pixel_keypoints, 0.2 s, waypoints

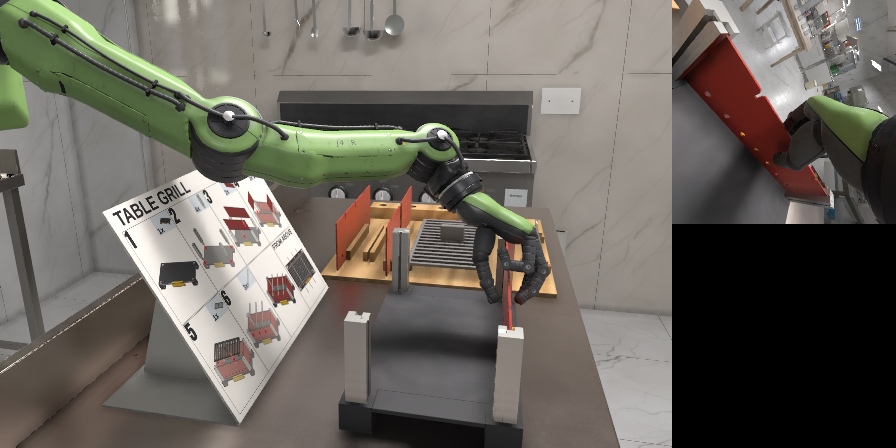R 233 95 799, -4 98 -17, 98 1 -18, 20, tips 15 29 125, 24 64 125, 7 65 125, -10 40 66. Base. Camera 1318, -2 -95 -30

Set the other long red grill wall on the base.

R668460496656588495683590496t500500500i500501500m500500500r500500500 B500500500
